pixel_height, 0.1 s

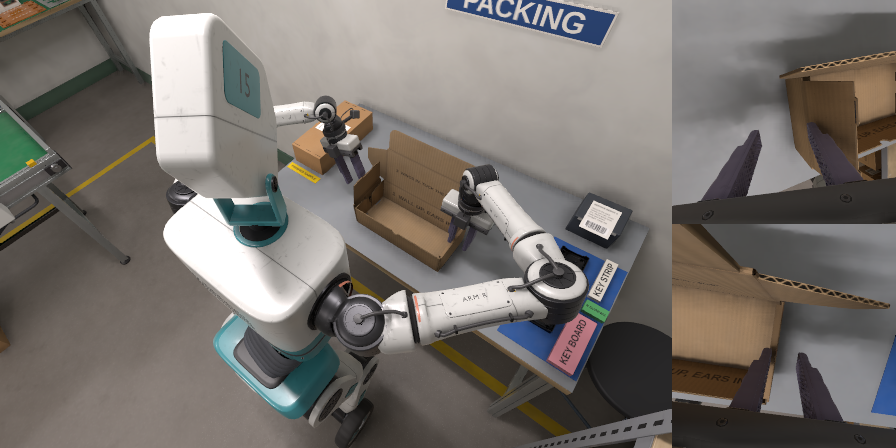R 255 882 543, -1 100 1, 76 1 -65, 34. L -24 875 791, 28 93 -24, 70 -37 -61, 62. Base. Camera 976, -8 81 58, 99 10 0

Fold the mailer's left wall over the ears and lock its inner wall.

R458243083499500499501 L360183093501500502501 B500500500
